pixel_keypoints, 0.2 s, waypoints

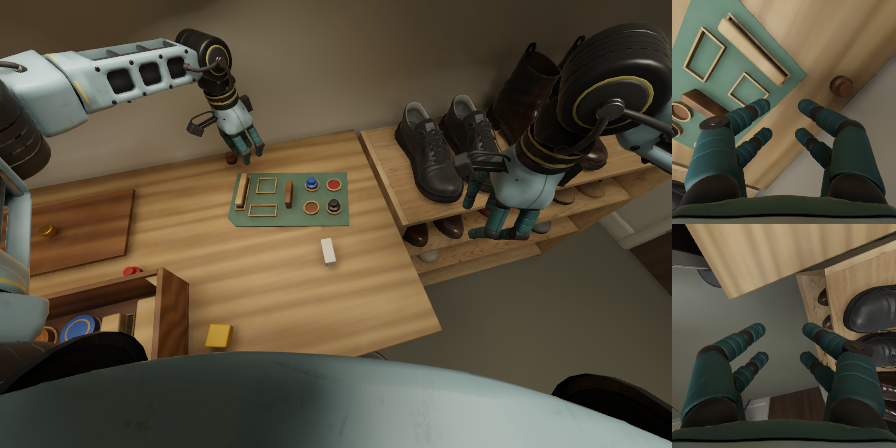R 234 -10 414, 0 50 87, 8 -86 50, 38, tips 18 -27 131, 19 27 131, -19 27 131, -19 -26 131. L -217 -178 639, 4 50 86, -69 -61 39, 28, tips 19 22 131, 19 -22 131, -19 -21 131, -19 21 131. Base. Camera 1350, 0 -50 -87

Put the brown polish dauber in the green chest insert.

R695410500650511503642468497t500499500i500500500m500500500r500500500 L374322516388382508402389526t500500500i500499500m500500500r500500500 B500500500
